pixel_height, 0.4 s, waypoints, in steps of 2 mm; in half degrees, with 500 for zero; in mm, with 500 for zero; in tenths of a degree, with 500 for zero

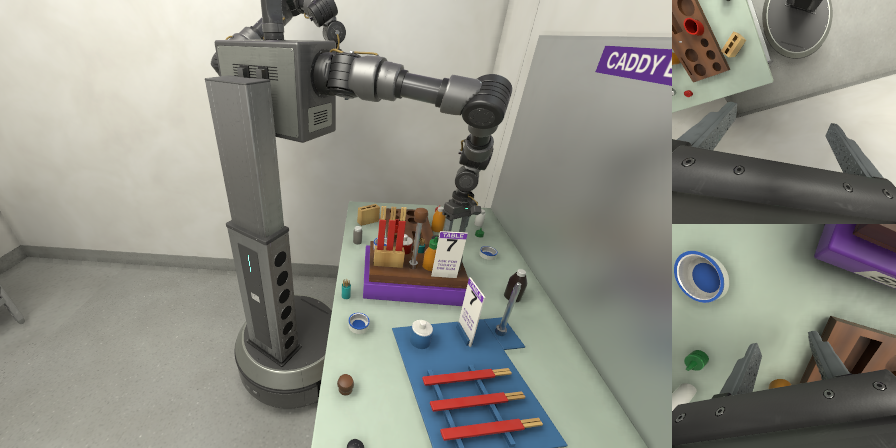R 430 617 977, 0 100 -1, -91 -1 -41, 59. L -7 208 1330, 0 100 0, -81 0 58, 110. Base. Camera 1507, 0 51 86, 100 0 0

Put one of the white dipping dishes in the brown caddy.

R484241438500500499500 L333094649 B500500500
